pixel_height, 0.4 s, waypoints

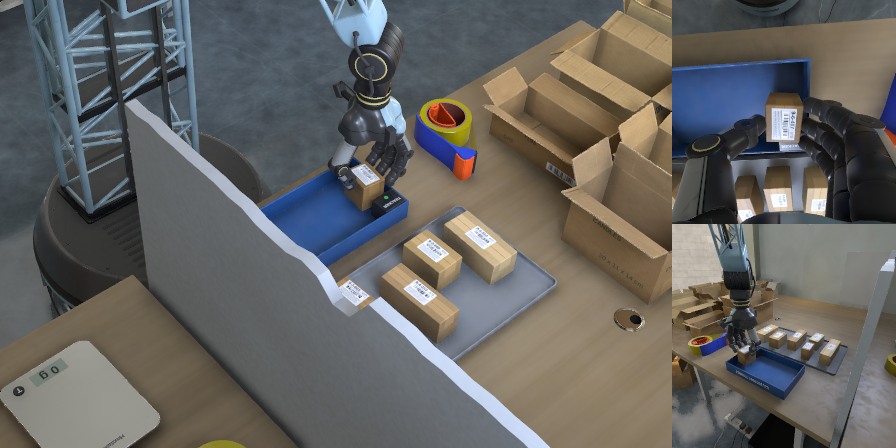R 107 1367 1433, 0 100 0, 83 0 56, 44, tips 0 -35 175, 30 32 178, 0 33 178, -30 33 178. Base. Camera 1448, 3 72 69, 100 -4 0

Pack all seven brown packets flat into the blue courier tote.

R370170081500488500486t500508498i500495499m500494499r500495499 B500500500
